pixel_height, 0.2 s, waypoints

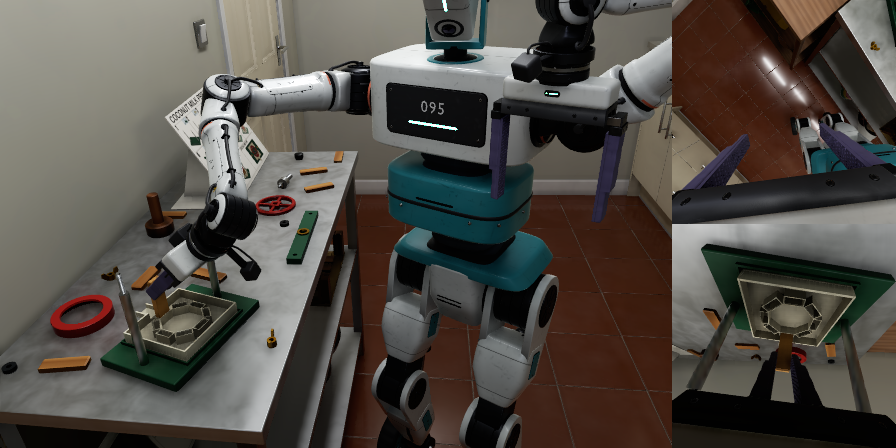R -354 535 825, -66 67 33, -44 1 -90, 25. L 266 337 682, 0 100 0, -78 0 63, 128. Base. Camera 641, -3 46 89, 100 7 0

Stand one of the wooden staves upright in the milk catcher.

R161288100500500500490 L545198304 B500500500
